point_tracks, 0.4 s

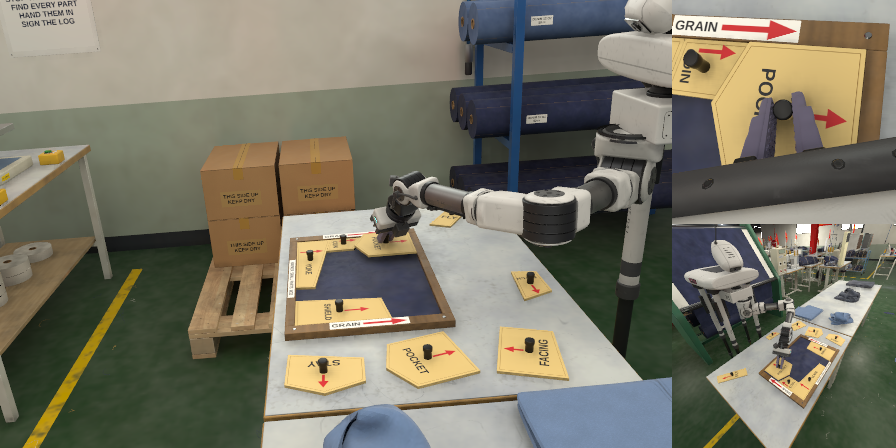R 128 33 1569, -19 51 84, 93 -19 32, 17. Base. Camera 647, -7 -93 -36
0: (397.4, 211.3, 1.468)
1: (378.2, 237.2, 1.563)
2: (391.0, 234.4, 1.575)
base: (0.000, 0.000, 0.000)

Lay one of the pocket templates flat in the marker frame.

0: (398.6, 215.2, 1.477)
1: (382.2, 239.8, 1.575)
2: (389.2, 238.2, 1.582)
